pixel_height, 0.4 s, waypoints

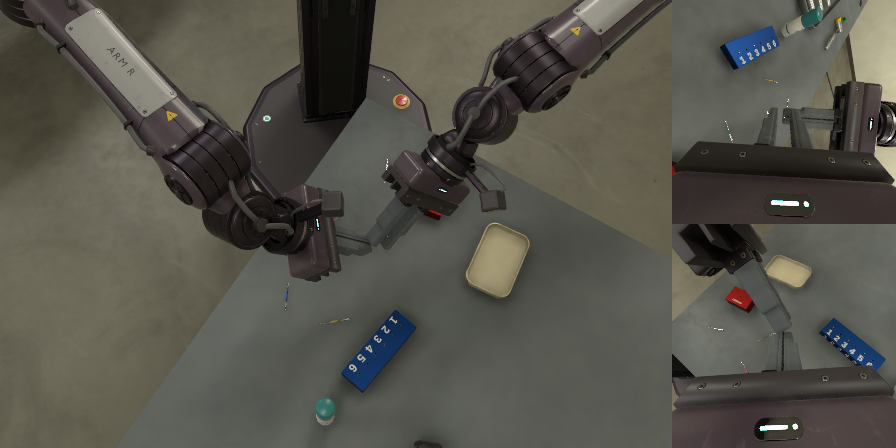R 47 827 315, 70 71 10, 15 -1 -99, 1. L 75 814 322, -57 64 -52, -70 -71 -10, 16. Camera 933, 2 92 39, 100 -2 0

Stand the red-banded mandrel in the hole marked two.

R359244105500500500499 L381237119500500500484
